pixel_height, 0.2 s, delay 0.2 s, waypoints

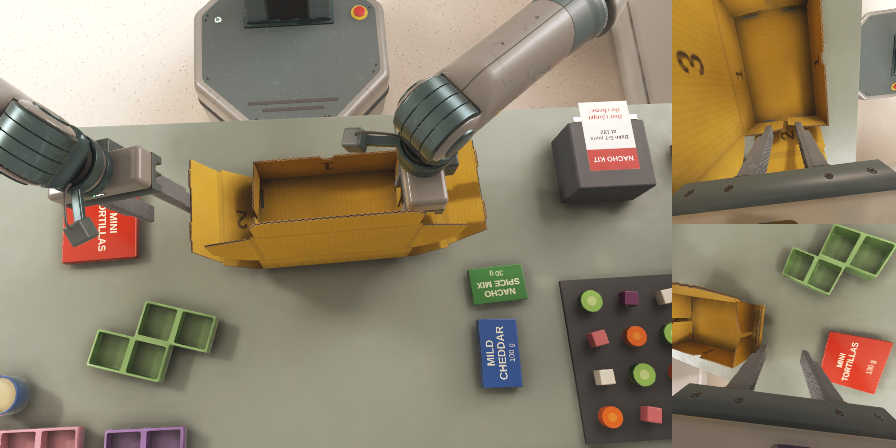R -237 805 247, 29 96 2, -95 29 -8, 62. L 109 820 269, 0 100 -1, -9 1 100, 41. Base. Camera 899, 1 96 27, 100 -1 0

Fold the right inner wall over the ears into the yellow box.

R227200110499501500501 L405200067503500500499 B500500500
